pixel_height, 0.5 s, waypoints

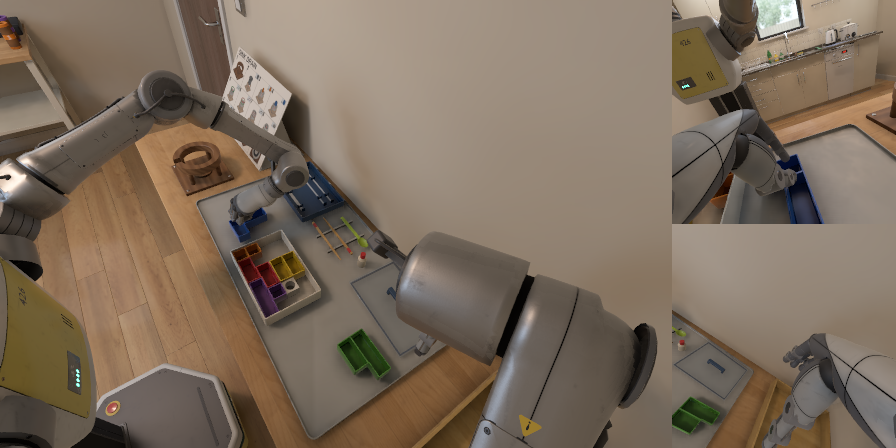R 183 414 190, 0 100 0, 84 0 54, 104, tips 9 -10 133, 25 112 135, 7 113 135, -11 113 131. L -242 739 651, -34 92 17, 77 17 62, 6, tips 16 -35 135, 17 -66 136, 7 -47 80, -11 -43 71. Base. Camera 802, 4 76 65, 100 -6 0

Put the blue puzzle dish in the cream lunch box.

R451318388 L242219039500500500500t500500500i500500500m500500500r500500500 B500500500
